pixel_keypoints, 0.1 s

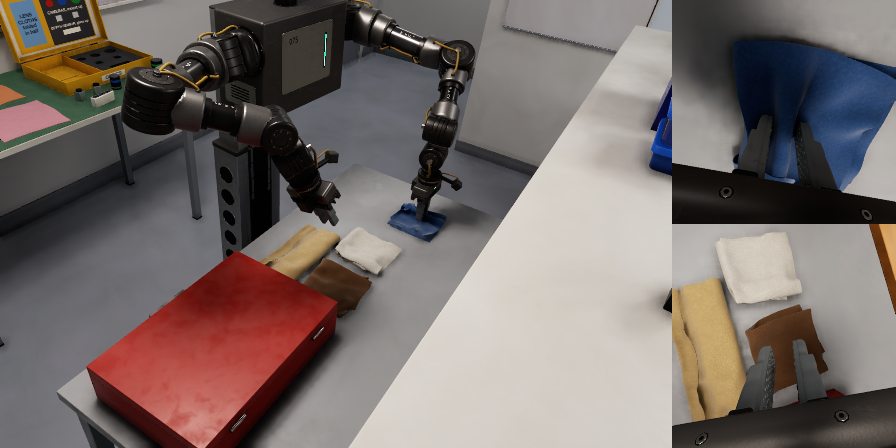R -17 -13 1228, 36 61 71, 79 20 -58, 19. L 266 -31 1600, -7 80 60, -56 47 -68, 24. Base. Camera 941, 7 -80 -60

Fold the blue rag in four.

R472441500 L591436501580490499588479503 B500500500
